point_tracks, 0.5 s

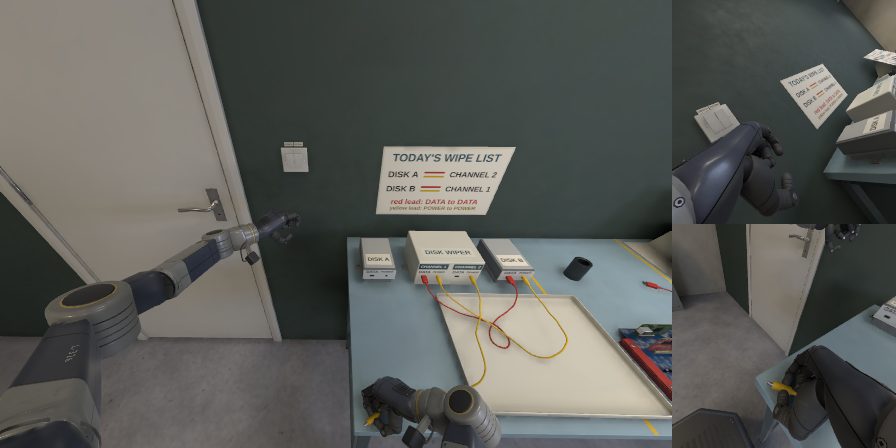R 81 438 561, -36 86 37, -52 -51 68, 0, tips 18 35 105, 19 56 107, 6 44 67, -10 40 59, -21 40 54. L -131 22 808, 53 28 80, -53 85 6, 15, tips 17 -25 106, 17 -69 107, 6 -43 75, -10 -40 66, -21 -39 60. Base. Head 0 37. Camera 685, 0 -79 -61
0: (394.8, 385.3, 0.516)
1: (373.8, 422.9, 0.554)
2: (368.2, 413.6, 0.568)
3: (0.018, 0.035, 0.105)
4: (0.019, 0.056, 0.107)
5: (0.006, 0.044, 0.067)
6: (-0.010, 0.040, 0.059)
7: (-0.021, 0.040, 0.054)
10: (266.6, 219.1, 0.712)
11: (291.7, 234.5, 0.809)
12: (297.4, 225.3, 0.807)
13: (0.017, -0.025, 0.106)
14: (0.017, -0.069, 0.107)
15: (0.006, -0.043, 0.075)
16: (-0.010, -0.040, 0.066)
17: (-0.021, -0.039, 0.060)
base: (0.000, 0.000, 0.000)
head: (0.002, 0.651)

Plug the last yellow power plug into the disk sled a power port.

0: (411.0, 347.5, 0.515)
1: (386.2, 384.9, 0.558)
2: (381.4, 376.0, 0.572)
3: (0.018, 0.043, 0.102)
4: (0.021, 0.047, 0.103)
5: (0.006, 0.045, 0.063)
6: (-0.010, 0.041, 0.056)
7: (-0.021, 0.042, 0.051)
10: (266.8, 219.1, 0.712)
11: (291.7, 234.5, 0.809)
12: (297.5, 225.2, 0.807)
16: (-0.010, -0.040, 0.067)
